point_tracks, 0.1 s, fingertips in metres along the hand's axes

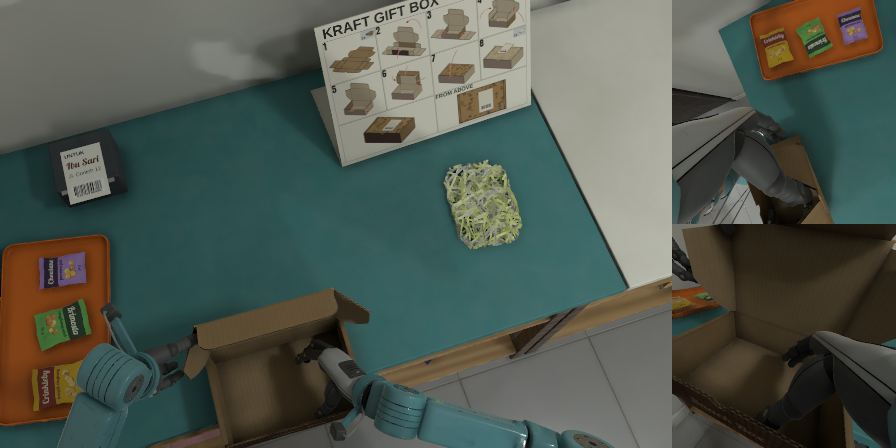R -43 279 1277, -49 47 74, -30 -88 36, 83, tips 15 -2 125, 21 96 126, 4 96 126. L -237 206 1166, 59 -22 78, 53 -61 -58, 84, tips 15 3 124, 21 -96 125, 4 -96 125. Base. Camera 1338, 0 -38 -93
0: (344.8, 361.6, 1.189)
1: (319.0, 413.6, 1.259)
2: (301.9, 356.3, 1.296)
3 thumb: (0.015, -0.002, 0.125)
4 index: (0.021, 0.096, 0.126)
5 middle: (0.004, 0.096, 0.126)
10: (122.8, 383.2, 1.073)
11: (198.6, 336.3, 1.136)
12: (171.4, 369.9, 1.196)
13 thumb: (0.015, 0.003, 0.124)
14 index: (0.021, -0.096, 0.125)
15 middle: (0.004, -0.096, 0.125)
base: (0.000, 0.000, 0.000)

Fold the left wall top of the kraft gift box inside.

0: (346.5, 359.9, 1.172)
1: (318.6, 410.7, 1.244)
2: (301.2, 352.2, 1.277)
10: (115.8, 386.7, 1.063)
11: (192.4, 339.8, 1.129)
12: (161.0, 369.2, 1.189)
